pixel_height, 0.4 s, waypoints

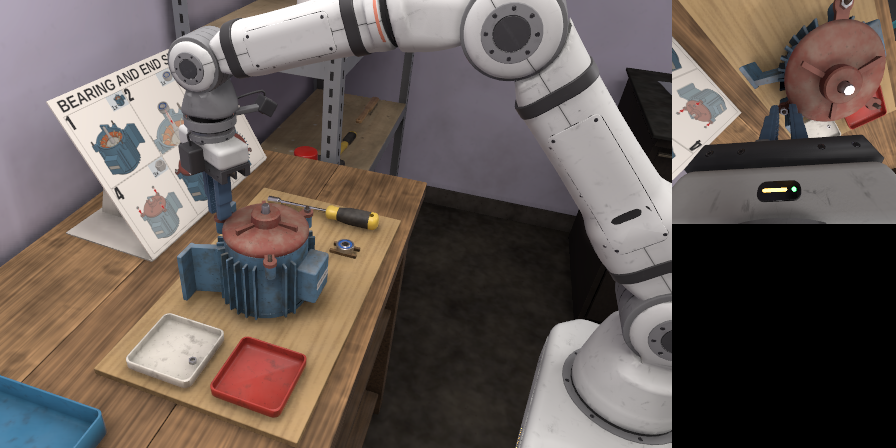R -152 448 668, 1 100 0, 67 -1 -74, 14. Camera 602, 3 57 82, 100 -5 0

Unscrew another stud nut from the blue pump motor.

R218207154500519500486
